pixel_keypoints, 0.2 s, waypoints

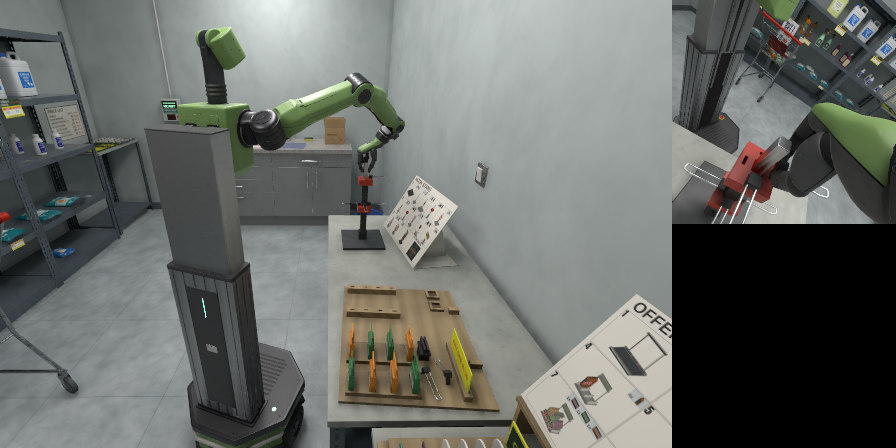R 127 -236 1459, -5 91 41, -100 -5 -1, 5, tips 15 32 124, 16 60 125, 7 45 62, -10 43 56. Base. Camera 1579, 1 -91 -42

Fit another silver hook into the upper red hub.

R531377502529419501526418502t502512497i502486495m500500500r500500500
